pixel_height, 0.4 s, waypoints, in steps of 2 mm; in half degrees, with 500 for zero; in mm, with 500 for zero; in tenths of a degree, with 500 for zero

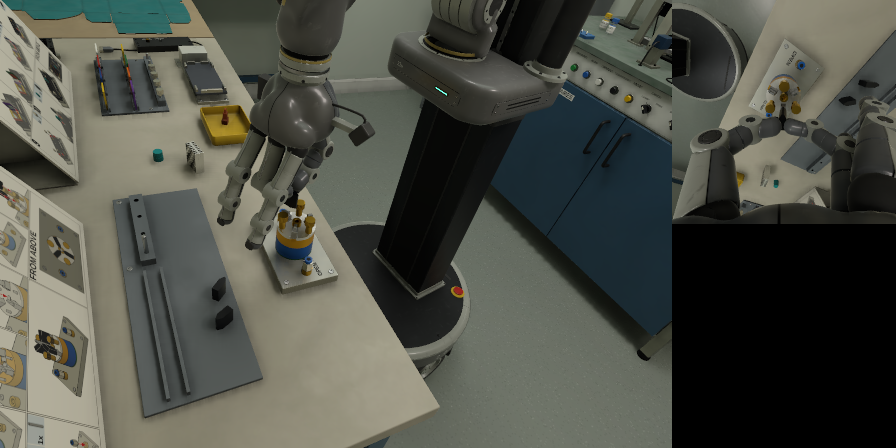R -5 392 493, 0 100 0, -58 0 -81, 2, tips 0 -16 158, 30 104 172, 0 10 160, -30 95 176. Base. Camera 1357, 11 66 74, 99 -16 0

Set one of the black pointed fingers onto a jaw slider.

R289196478500500500498t500506497i500500499m500490495r500501500 B500500500
